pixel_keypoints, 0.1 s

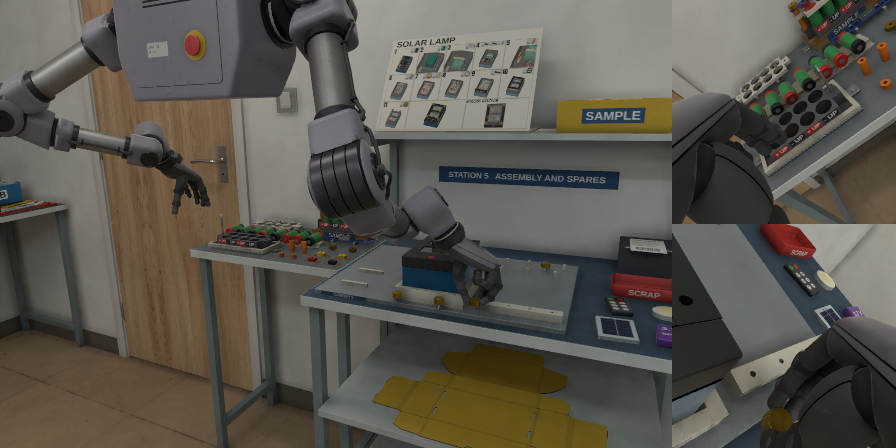R 285 150 1037, 3 97 23, 100 -4 2, 14, tips 15 30 124, 22 59 125, 5 60 125, -12 42 56, -28 40 51. L -411 -50 1430, 3 97 23, -48 22 -85, 96, tips 15 12 123, 26 -105 124, 5 -106 125, -16 -106 122, -40 -102 103. Base. Camera 451, -3 -97 -23

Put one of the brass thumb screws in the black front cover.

R639524500633608500642607500t501512497i499493498m500494498r500500500l500500500 L351409500t500500500 B496500500
